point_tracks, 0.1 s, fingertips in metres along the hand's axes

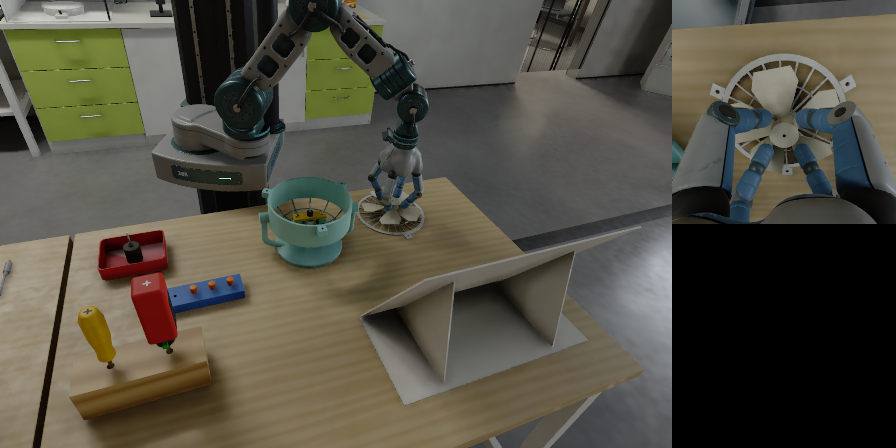R 150 -67 1069, -8 78 62, 88 34 -32, 46, tips 0 -33 157, 32 0 157, 0 32 157, -32 0 157. Base. Camera 654, 8 -78 -62
0: (400.0, 157.4, 0.994)
1: (380.5, 193.5, 1.079)
2: (403.7, 201.5, 1.059)
3 thumb: (0.000, -0.033, 0.157)
4 index: (0.032, 0.000, 0.157)
5 middle: (0.000, 0.032, 0.157)
6 ring: (-0.032, 0.000, 0.157)
base: (0.000, 0.000, 0.000)

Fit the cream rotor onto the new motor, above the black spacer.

0: (399.9, 158.2, 0.995)
1: (380.4, 194.2, 1.081)
2: (403.6, 202.2, 1.060)
